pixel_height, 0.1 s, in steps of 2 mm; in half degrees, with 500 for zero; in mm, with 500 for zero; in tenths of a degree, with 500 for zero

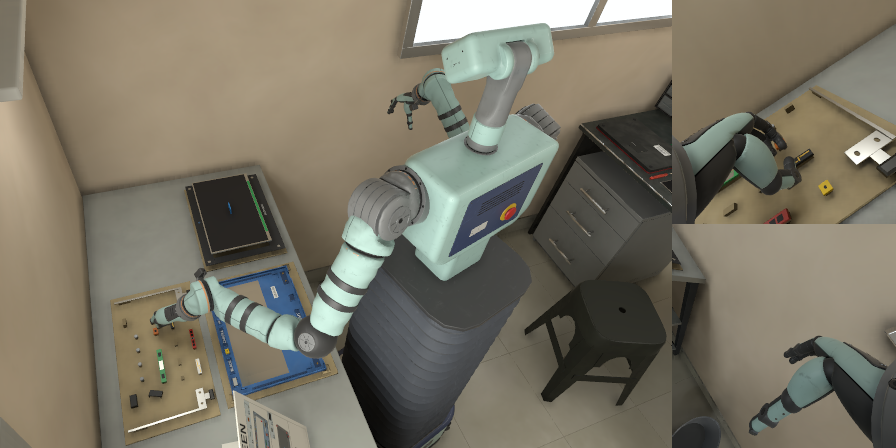R 295 944 1352, 0 100 0, -59 0 81, 81, tips 13 -10 103, 18 89 104, 3 90 105. L -323 1152 689, -11 95 28, 93 0 36, 6, tips 15 -26 91, 15 -53 92, 5 -36 62. Base. Camera 2005, 7 73 68, 100 -9 0

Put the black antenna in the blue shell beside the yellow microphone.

R399118531500500500500 L169320425500500500499t500500500i500500500m500500500 B500500500
